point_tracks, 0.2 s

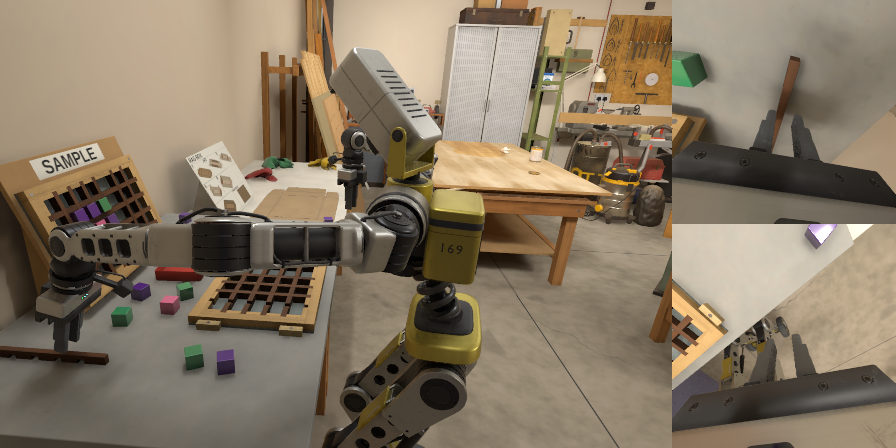R 48 -63 1343, -3 94 34, 48 -29 83, 23. L -498 215 771, -29 89 34, -6 34 -94, 23. Base. Camera 536, 3 -94 -35
0: (351.3, 166.8, 1.302)
1: (346.8, 205.1, 1.325)
2: (352.8, 201.8, 1.361)
10: (71.1, 284.6, 0.730)
11: (58.4, 346.3, 0.751)
12: (73.9, 332.3, 0.791)
base: (0.000, 0.000, 0.000)

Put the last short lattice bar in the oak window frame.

10: (73.1, 293.8, 0.737)
11: (60.5, 354.7, 0.758)
12: (75.7, 340.4, 0.798)
